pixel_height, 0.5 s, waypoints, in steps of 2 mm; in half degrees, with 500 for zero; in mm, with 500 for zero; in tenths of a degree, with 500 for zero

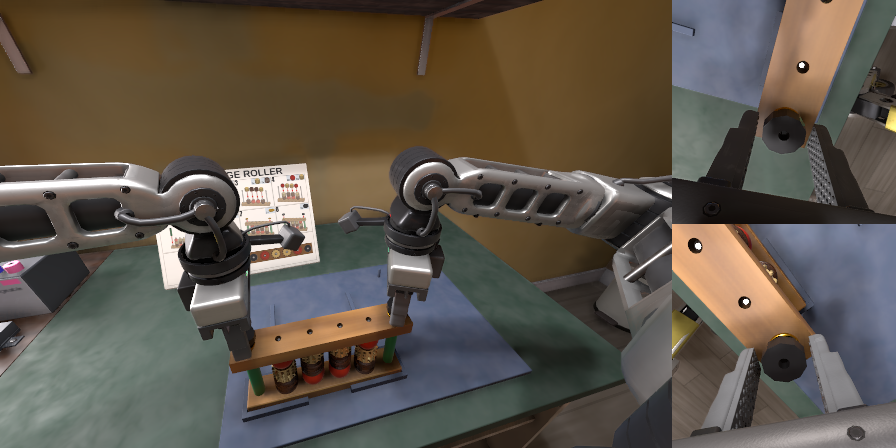R 96 305 265, 0 100 0, 19 0 98, 39. L -129 301 212, 0 100 0, 29 0 -96, 39. Base. Camera 1218, 0 51 86, 100 0 0

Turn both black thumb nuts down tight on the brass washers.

R397304456500500500482 L241333459500500500482 B500500500
